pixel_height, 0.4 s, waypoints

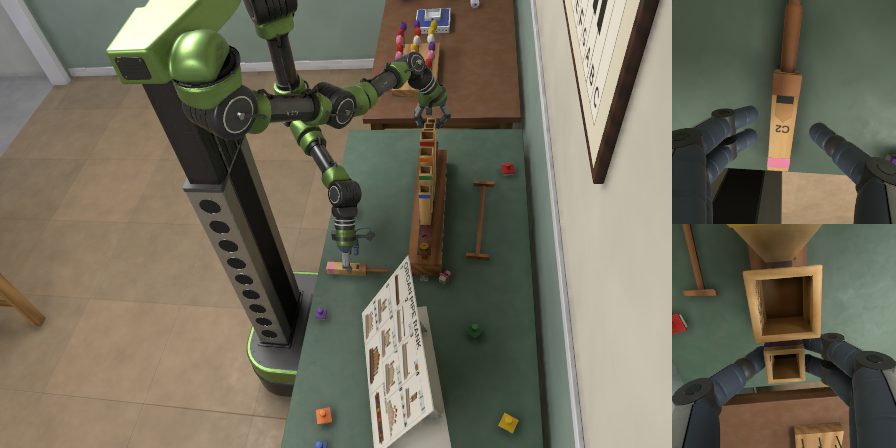R 134 1243 1444, -3 100 1, -99 -3 14, 24, tips 0 -20 144, 12 21 146, -12 21 145. L -160 1415 1057, 0 100 0, -17 0 -99, 46, tips 0 32 145, 12 -31 146, -12 -31 147. Base. Camera 1481, -11 76 64, 99 14 0

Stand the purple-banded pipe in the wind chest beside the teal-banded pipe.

R431124239500500500486t500503499i500497499m500497499 L351264038500500500499t500500500i500501500m500500500 B500500500
